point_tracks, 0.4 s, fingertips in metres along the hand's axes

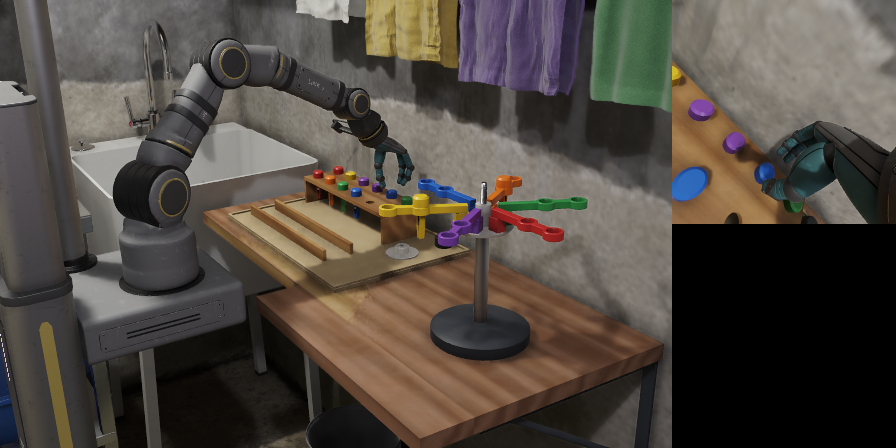R 122 -93 1755, 4 94 34, 87 -20 46, 34, tips 12 16 105, 18 63 106, 3 62 105. Base. Camera 632, -3 -94 -34
0: (390.2, 126.6, 1.714)
1: (380.6, 182.5, 1.743)
2: (401.0, 178.2, 1.767)
3 thumb: (0.012, 0.016, 0.105)
4 index: (0.018, 0.063, 0.106)
5 middle: (0.003, 0.062, 0.105)
base: (0.000, 0.000, 0.000)

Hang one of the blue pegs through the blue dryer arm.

0: (390.3, 130.6, 1.716)
1: (380.8, 186.3, 1.745)
2: (401.2, 181.9, 1.770)
3 thumb: (0.013, 0.016, 0.105)
4 index: (0.018, 0.062, 0.106)
